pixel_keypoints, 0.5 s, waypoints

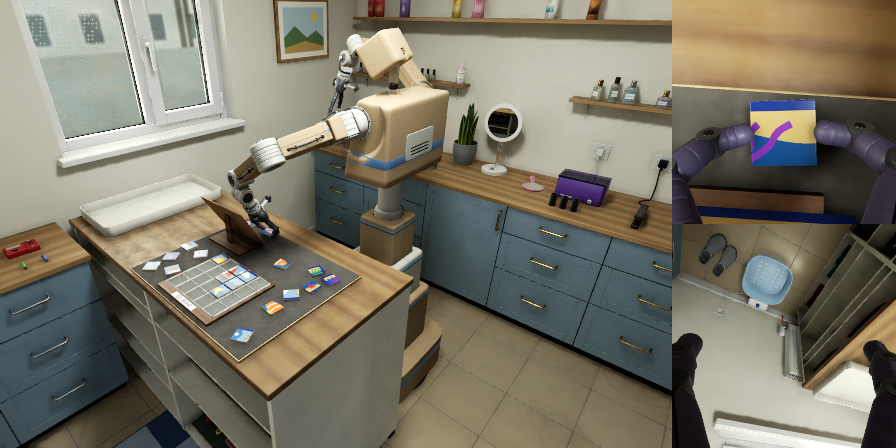R -7 -554 1942, -27 80 54, -32 45 -83, 126, tips 0 -74 146, 0 74 147. L -271 30 1646, 28 59 76, 81 28 -52, 43, tips 0 30 130, 0 -30 131. Base. Camera 1675, 0 -88 -47

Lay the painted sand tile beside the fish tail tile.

R504290500502322500492332500 L428486455446523438443514444t500492497i500513495 B500500500
